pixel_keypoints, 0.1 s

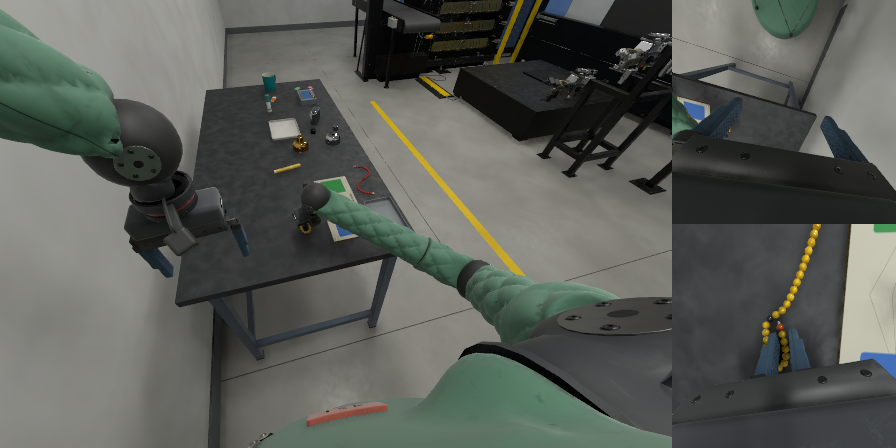R -104 -7 945, -21 33 92, 87 -37 33, 15. L -213 56 427, 0 67 74, -94 25 -23, 110. Camera 1566, 0 -67 -75

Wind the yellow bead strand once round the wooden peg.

R475477500467497502474494498 L337471499328566499411533499
